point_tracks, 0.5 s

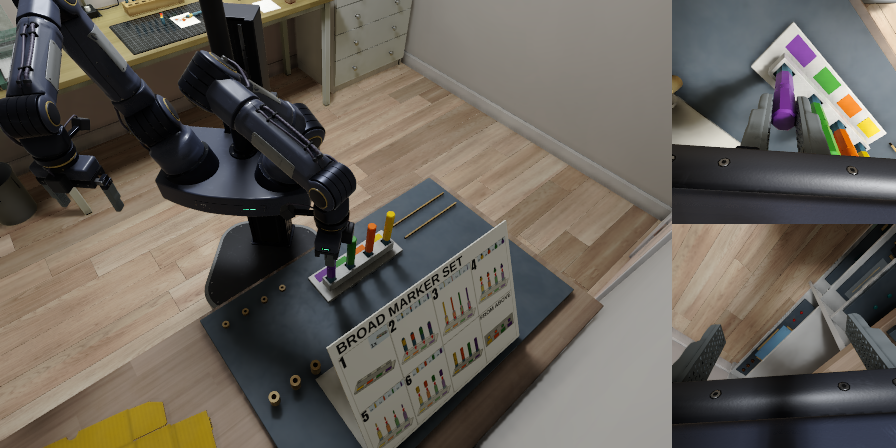R -528 -46 853, -2 62 79, 100 8 -4, 110. L -11 71 879, -1 62 79, 18 -77 61, 20. Base. Camera 1726, 2 -62 -78
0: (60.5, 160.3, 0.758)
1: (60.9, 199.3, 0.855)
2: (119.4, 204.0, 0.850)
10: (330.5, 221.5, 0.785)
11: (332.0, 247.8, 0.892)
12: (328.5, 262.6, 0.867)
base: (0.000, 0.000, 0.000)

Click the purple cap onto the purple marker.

0: (60.6, 160.5, 0.758)
1: (60.9, 199.5, 0.855)
2: (119.4, 204.2, 0.850)
10: (330.4, 221.3, 0.785)
11: (332.4, 245.7, 0.895)
12: (328.0, 264.6, 0.864)
